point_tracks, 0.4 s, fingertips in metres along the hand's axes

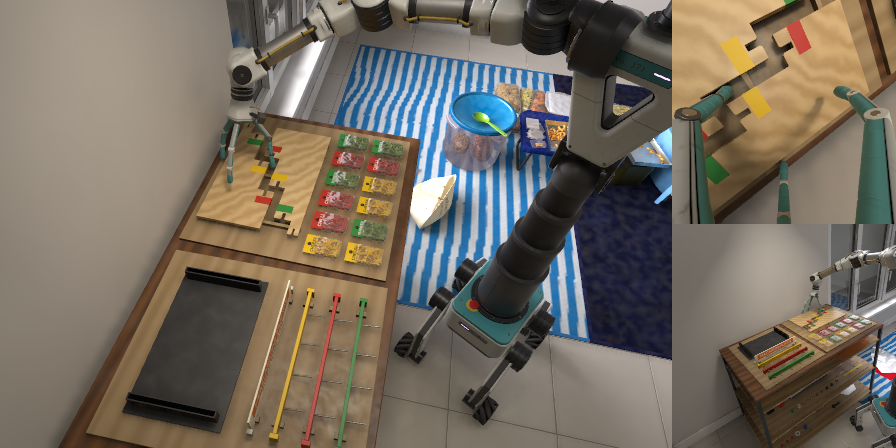R -275 -169 1354, -11 84 53, -94 8 -33, 167, tips 0 -91 200, 78 45 200, -78 45 200. Base. Camera 1020, 4 -62 -79
0: (241.0, 126.0, 1.290)
1: (272.5, 163.7, 1.384)
2: (207.9, 166.5, 1.323)
3 thumb: (0.000, -0.091, 0.200)
4 index: (0.078, 0.045, 0.200)
5 middle: (-0.078, 0.045, 0.200)
base: (0.000, 0.000, 0.000)

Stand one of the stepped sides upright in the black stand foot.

0: (241.1, 128.0, 1.296)
1: (271.5, 165.5, 1.389)
2: (209.2, 168.2, 1.329)
3 thumb: (0.000, -0.086, 0.200)
4 index: (0.073, 0.042, 0.200)
5 middle: (-0.073, 0.042, 0.200)
